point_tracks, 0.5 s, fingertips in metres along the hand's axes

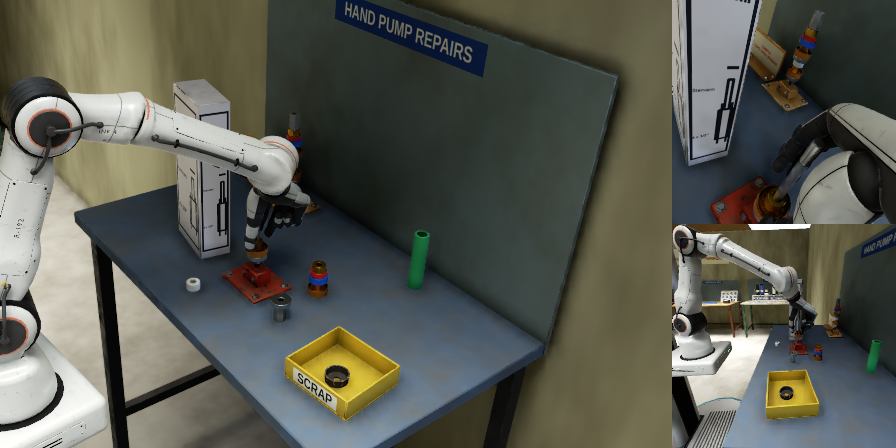R -169 22 1639, -30 79 54, 32 -46 83, 53, tips 21 29 177, 34 104 179, 9 103 178, -14 58 92, -30 56 82. Camera 981, 7 -86 -50
0: (270.8, 188.4, 1.574)
1: (250.0, 241.3, 1.609)
2: (263.7, 225.5, 1.670)
3 thumb: (0.021, 0.029, 0.177)
4 index: (0.034, 0.104, 0.179)
5 middle: (0.009, 0.103, 0.178)
6 ring: (-0.014, 0.058, 0.092)
7 little: (-0.030, 0.056, 0.082)

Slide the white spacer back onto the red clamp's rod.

0: (272.6, 135.2, 1.516)
1: (251.8, 192.0, 1.548)
2: (263.2, 177.0, 1.610)
5 middle: (0.008, 0.104, 0.178)
6 ring: (-0.014, 0.057, 0.094)
7 little: (-0.030, 0.055, 0.085)
